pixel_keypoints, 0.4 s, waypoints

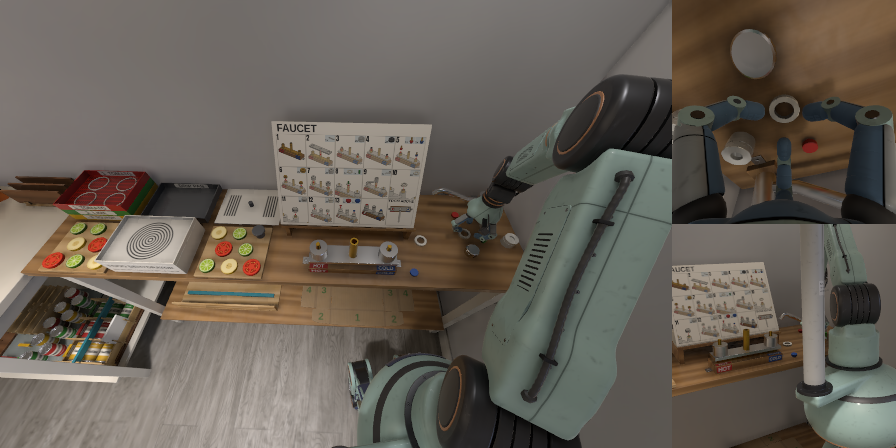R 443 20 787, -1 57 82, -60 -66 46, 46, tips 0 -32 134, 27 15 133, -27 16 133. Base. Camera 689, 0 -57 -82

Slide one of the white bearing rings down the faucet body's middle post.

R647477509638520506619499511t500499499i501501500m499501500 B500500500
